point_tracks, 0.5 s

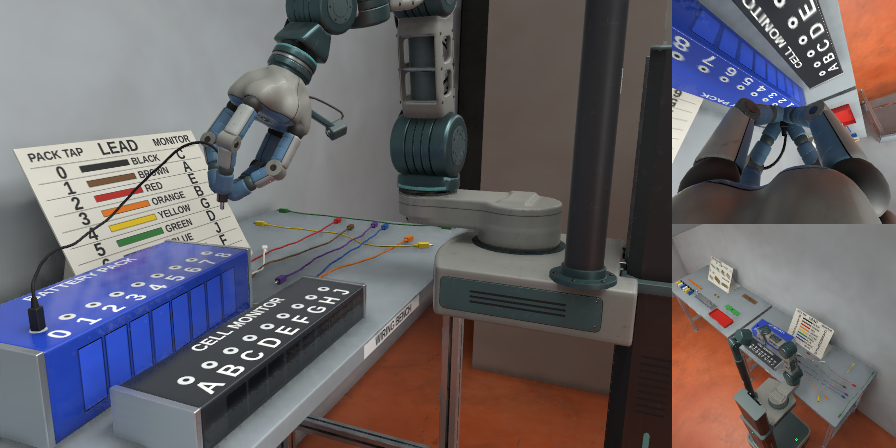R -131 -47 748, -43 90 -10, -23 -22 -95, 8, tips 0 -10 155, 7 0 156, 0 17 156, -17 0 156. Base. Camera 360, -1 -97 -23
0: (272.5, 101.1, 0.760)
1: (234.7, 188.3, 0.761)
2: (226.0, 182.1, 0.734)
3: (0.000, -0.010, 0.155)
4: (0.007, 0.000, 0.156)
5: (0.000, 0.017, 0.156)
6: (-0.017, 0.000, 0.156)
base: (0.000, 0.000, 0.000)

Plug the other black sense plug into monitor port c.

0: (294.2, 134.3, 0.663)
1: (242.0, 226.1, 0.683)
2: (229.9, 221.3, 0.667)
3: (0.000, 0.008, 0.143)
4: (-0.023, 0.000, 0.133)
5: (0.000, -0.012, 0.136)
6: (0.013, 0.000, 0.136)
